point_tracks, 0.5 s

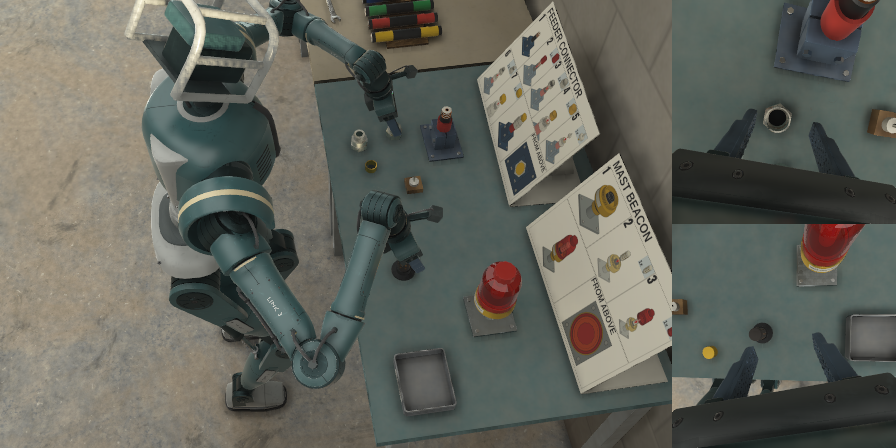R 154 58 1576, 34 41 85, 35 78 -52, 67. L 148 -263 1952, 34 49 80, 9 83 -55, 64. Base. Camera 1564, -1 -54 -84
0: (394.1, 227.7, 1.475)
1: (401.8, 234.6, 1.599)
2: (418.8, 268.5, 1.554)
10: (379.8, 89.8, 1.855)
11: (395.7, 132.3, 1.929)
12: (391.2, 107.2, 1.975)
base: (0.000, 0.000, 0.000)

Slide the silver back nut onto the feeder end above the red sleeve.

0: (394.1, 227.7, 1.475)
1: (401.8, 234.6, 1.599)
2: (418.8, 268.4, 1.554)
10: (379.2, 99.9, 1.893)
11: (394.8, 139.5, 1.970)
12: (390.4, 117.6, 2.010)
